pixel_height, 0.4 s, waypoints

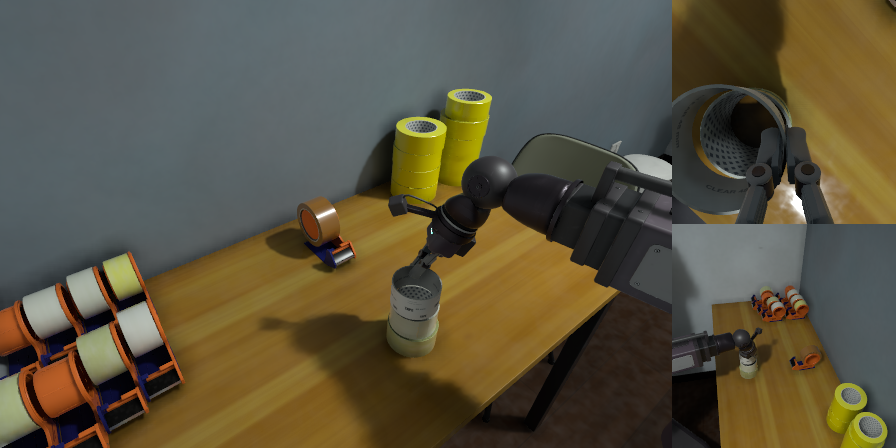R 128 472 495, -41 91 7, 11 -3 99, 2. Camera 609, -1 60 80, 100 2 0

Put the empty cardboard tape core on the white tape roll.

R417267137500500500498
